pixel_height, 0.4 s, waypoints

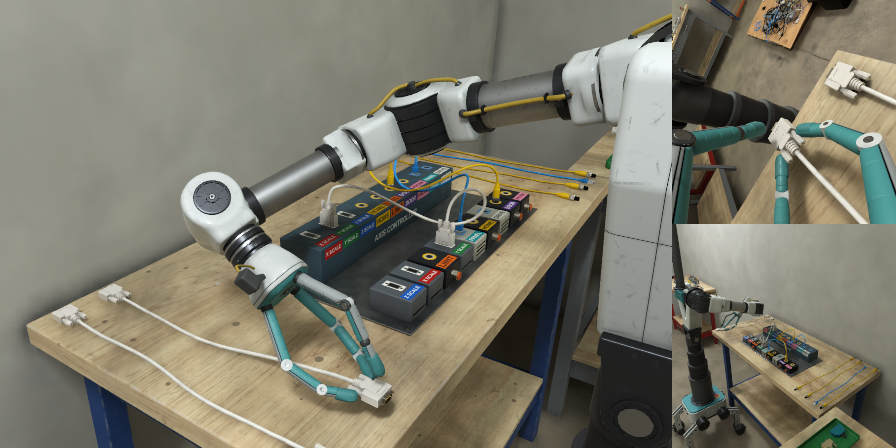R 34 476 594, 67 58 -46, -48 81 33, 37, tips 0 -29 200, 20 10 201, -20 9 201. Base. Camera 532, 0 41 91, 100 0 0

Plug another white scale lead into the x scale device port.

R376316113528538529484t500500499i488498497m512499497 B500500500
